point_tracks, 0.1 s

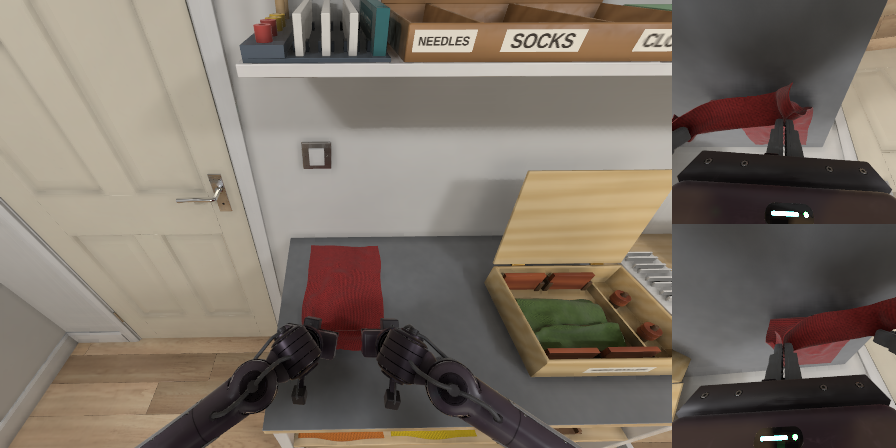R 108 258 651, 1 23 97, -100 -1 1, 2. L -43 262 668, 11 23 97, -98 -14 15, 2. Base. Head 0 42. Camera 1548, 0 -74 -67
0: (391.2, 343.9, 0.534)
1: (386.3, 334.1, 0.650)
2: (376.7, 333.9, 0.651)
10: (306.2, 341.6, 0.552)
11: (312.3, 331.9, 0.669)
12: (321.4, 333.7, 0.666)
base: (0.000, 0.000, 0.000)
head: (-0.001, 0.734)

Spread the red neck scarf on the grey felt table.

0: (391.0, 354.3, 0.533)
1: (385.8, 344.7, 0.649)
2: (377.1, 344.6, 0.649)
10: (304.9, 349.1, 0.552)
11: (312.7, 340.3, 0.668)
12: (320.8, 342.3, 0.665)
